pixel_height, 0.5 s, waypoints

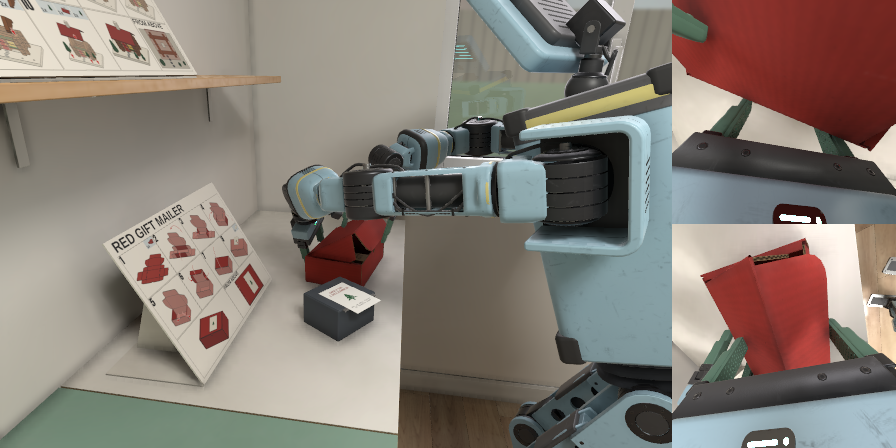R 86 419 1126, -23 97 8, 91 24 -34, 110. L -53 478 1121, 16 92 37, -32 40 -86, 85. Base. Camera 535, 1 34 94, 100 -2 0

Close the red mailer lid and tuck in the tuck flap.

R359229116503500509468 L315249056500502500500 B500500500
